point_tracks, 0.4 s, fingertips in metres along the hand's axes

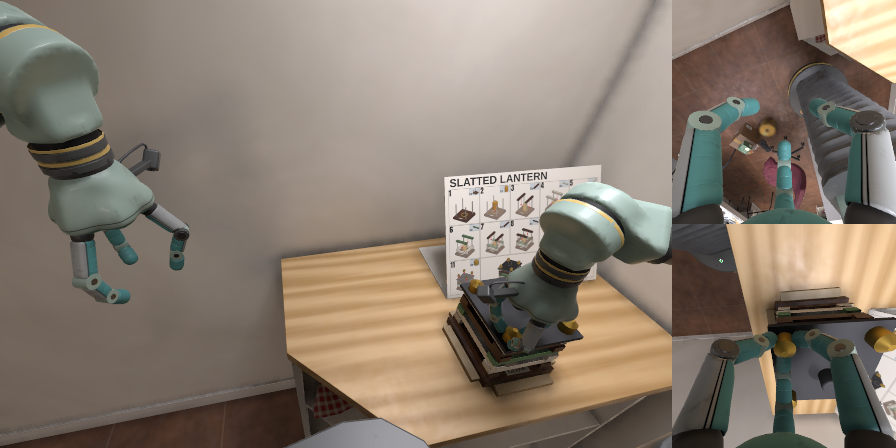R 301 186 496, -1 79 61, 40 -55 73, 19, tips 0 -17 146, 16 9 146, -14 8 146. L -257 59 389, 0 79 61, 93 -22 29, 63, tips 0 40 147, 35 -20 147, -35 -20 147. Base. Camera 600, 0 -79 -61
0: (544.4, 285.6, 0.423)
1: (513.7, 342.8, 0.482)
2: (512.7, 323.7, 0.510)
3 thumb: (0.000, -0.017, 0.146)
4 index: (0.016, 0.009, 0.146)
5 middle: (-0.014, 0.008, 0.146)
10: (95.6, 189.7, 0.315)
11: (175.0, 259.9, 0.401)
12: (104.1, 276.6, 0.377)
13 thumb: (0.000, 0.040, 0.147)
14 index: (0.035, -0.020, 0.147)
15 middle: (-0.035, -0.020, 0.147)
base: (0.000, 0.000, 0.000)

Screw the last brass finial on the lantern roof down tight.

0: (544.4, 285.2, 0.423)
1: (506.9, 333.7, 0.494)
2: (519.6, 331.6, 0.498)
3 thumb: (0.000, -0.002, 0.139)
4 index: (-0.002, -0.001, 0.136)
5 middle: (0.002, -0.001, 0.137)
10: (95.6, 189.8, 0.316)
11: (175.1, 259.8, 0.401)
12: (104.0, 276.6, 0.377)
13 thumb: (0.000, 0.041, 0.147)
